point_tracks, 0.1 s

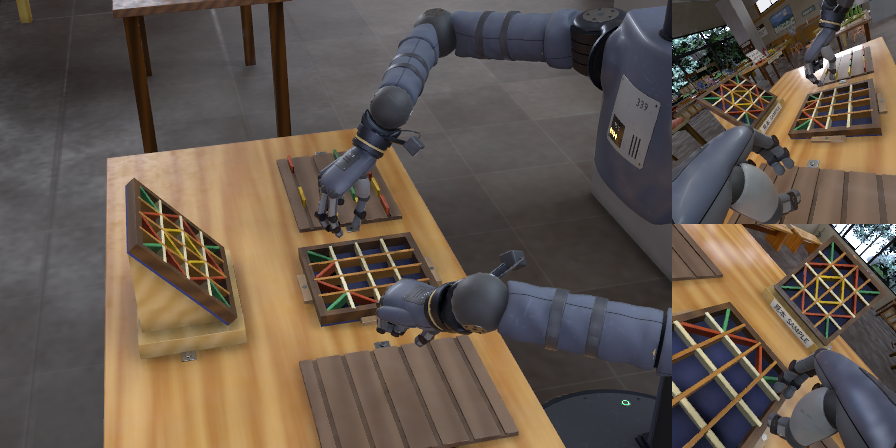R 18 1 1638, 4 85 53, -87 28 -40, 24, tips 15 27 124, 24 66 126, 7 67 126, -10 40 66, -22 39 59. L 106 154 1337, -3 63 78, 73 55 -41, 24, tips 15 -27 124, 24 -66 125, 6 -66 126, -10 -40 66, -21 -39 60. Base. Camera 929, -3 -85 -53
0: (343.1, 163.8, 1.575)
1: (355.9, 220.2, 1.647)
2: (334.4, 227.2, 1.630)
3: (0.015, 0.027, 0.124)
4: (0.024, 0.066, 0.126)
5: (0.007, 0.067, 0.126)
6: (-0.010, 0.040, 0.066)
7: (-0.022, 0.039, 0.059)
10: (416.9, 281.3, 1.244)
11: (420.3, 338.5, 1.328)
12: (397.1, 320.4, 1.346)
13: (0.015, -0.027, 0.124)
14: (0.024, -0.066, 0.125)
15: (0.006, -0.066, 0.126)
16: (-0.010, -0.040, 0.066)
17: (-0.021, -0.039, 0.060)
base: (0.000, 0.000, 0.000)

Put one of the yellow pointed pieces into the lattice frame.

0: (338.3, 150.4, 1.616)
1: (351.8, 206.7, 1.686)
2: (329.2, 212.0, 1.673)
7: (-0.021, 0.039, 0.059)
10: (416.9, 281.4, 1.244)
11: (420.2, 338.6, 1.329)
12: (397.1, 320.6, 1.347)
13: (0.015, -0.028, 0.124)
